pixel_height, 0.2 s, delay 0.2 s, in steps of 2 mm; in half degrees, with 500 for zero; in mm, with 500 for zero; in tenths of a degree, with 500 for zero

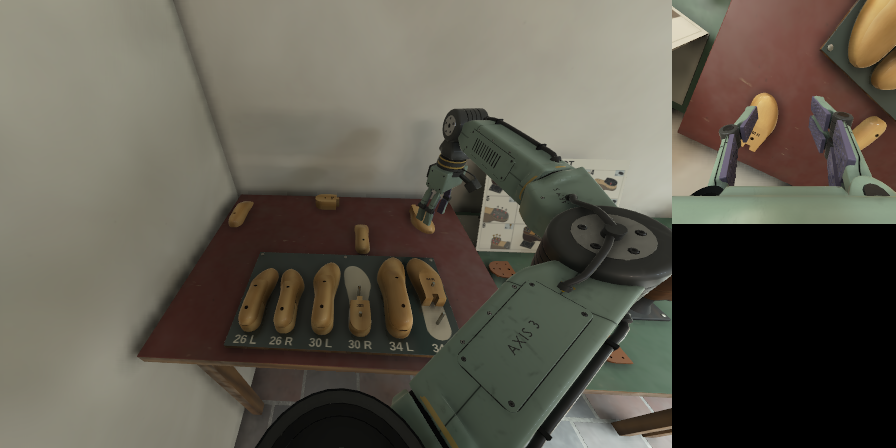R 284 412 528, -1 100 -1, -83 -1 -56, 67. Base. Camera 1352, 0 65 76, 100 0 0

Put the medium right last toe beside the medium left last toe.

R435205459500570499500 B500500500
